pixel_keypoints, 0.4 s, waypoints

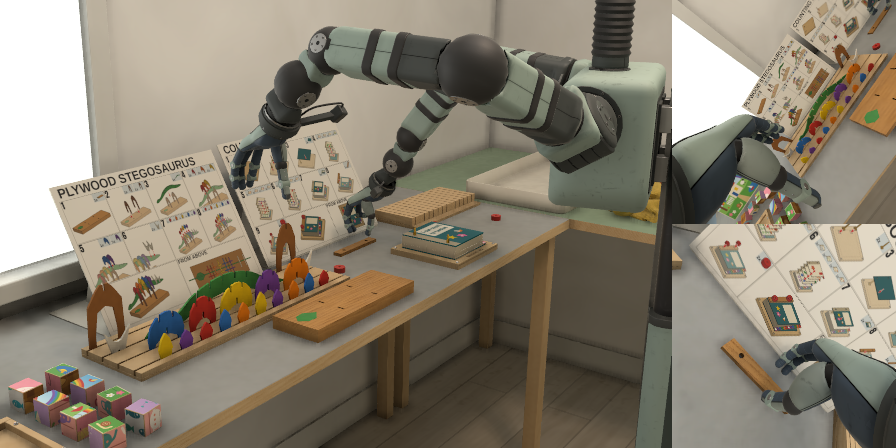R 57 13 2145, 0 96 29, -80 -18 58, 33, tips 12 17 104, 20 62 105, 5 62 105, -8 34 55. L -112 -58 1437, 0 96 29, 68 21 -70, 81, tips 13 10 103, 18 -89 104, 3 -89 105, -11 -90 102. Base. Camera 694, 0 -96 -30

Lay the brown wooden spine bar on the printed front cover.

R518455506528531505508524507t500499500i500500500m500500500r500500500 L428334500450453500411436500 B500500500
